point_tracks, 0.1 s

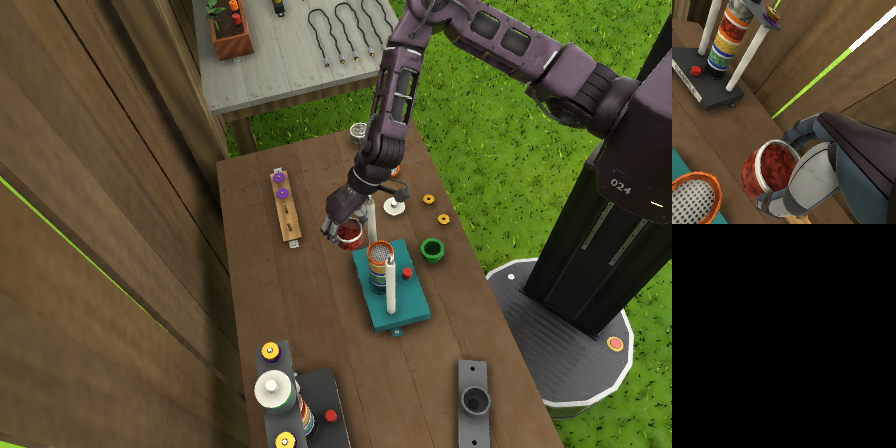R 25 13 1003, 11 54 84, -88 45 -17, 52, tips 13 7 104, 20 72 106, 6 72 105, -9 35 47, -18 35 43. Base. Camera 1099, -10 -54 -83
0: (341.5, 195.1, 0.902)
1: (362.3, 221.3, 1.009)
2: (331.9, 237.1, 0.996)
3: (0.013, 0.007, 0.104)
4: (0.020, 0.072, 0.106)
5: (0.006, 0.072, 0.105)
6: (-0.009, 0.035, 0.047)
7: (-0.018, 0.035, 0.043)
base: (0.000, 0.000, 0.000)

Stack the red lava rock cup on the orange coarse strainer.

0: (364.2, 200.5, 0.897)
1: (379.6, 228.5, 1.002)
2: (355.5, 240.9, 0.992)
3: (0.013, 0.020, 0.103)
4: (0.019, 0.066, 0.105)
5: (0.005, 0.066, 0.104)
7: (-0.018, 0.035, 0.042)
